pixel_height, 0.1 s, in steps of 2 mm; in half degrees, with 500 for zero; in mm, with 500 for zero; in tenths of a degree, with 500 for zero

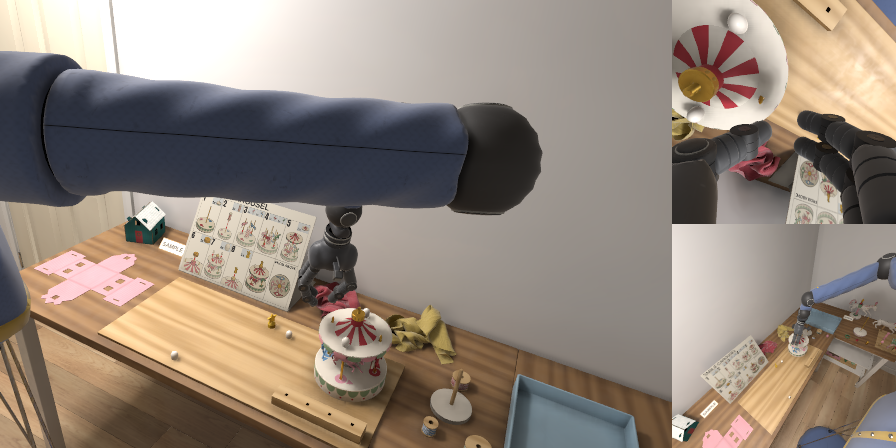R 35 659 916, -8 98 19, -99 -6 -10, 24, tips 0 -24 177, 15 23 178, -15 22 178. Base. Camera 1645, 4 45 89, 100 -10 0

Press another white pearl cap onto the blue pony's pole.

R310297475492478493500t500500500i500500500m500500500 B500500500
